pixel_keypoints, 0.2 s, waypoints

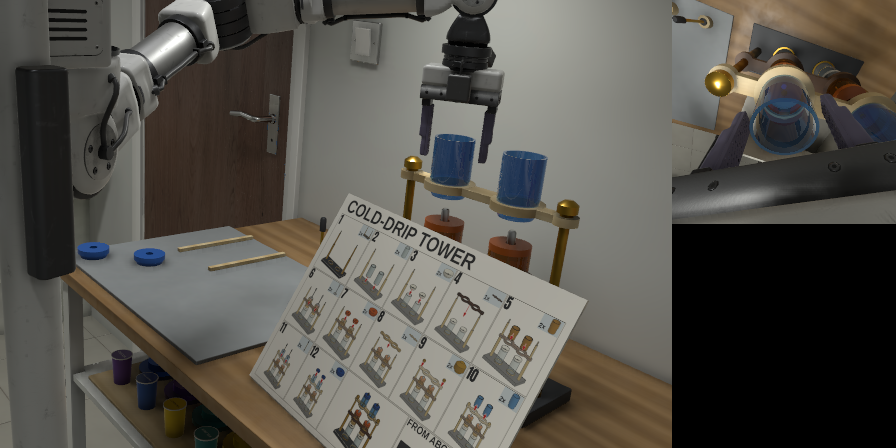R 173 -108 1098, -8 95 30, 95 16 -25, 75. Base. Camera 548, 8 -95 -30

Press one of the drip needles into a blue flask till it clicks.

R626264499
